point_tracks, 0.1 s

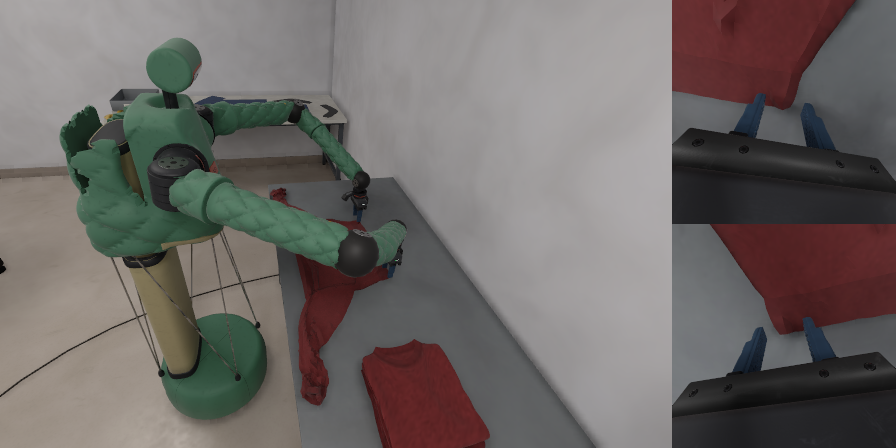R 217 194 1424, -6 81 59, -27 -58 77, 49. L 108 -40 1737, -6 81 58, -28 -57 77, 48. Base. Camera 1814, 5 -81 -58
0: (390.9, 247.2, 1.354)
1: (389.7, 274.8, 1.398)
2: (383.4, 263.6, 1.451)
10: (358.3, 195.2, 1.667)
11: (353.9, 211.7, 1.763)
12: (358.2, 219.0, 1.711)
base: (0.000, 0.000, 0.000)

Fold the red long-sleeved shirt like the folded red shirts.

0: (390.2, 250.5, 1.365)
1: (389.1, 277.7, 1.409)
2: (382.8, 266.5, 1.462)
10: (357.9, 198.4, 1.677)
11: (353.6, 214.6, 1.773)
12: (357.9, 222.0, 1.721)
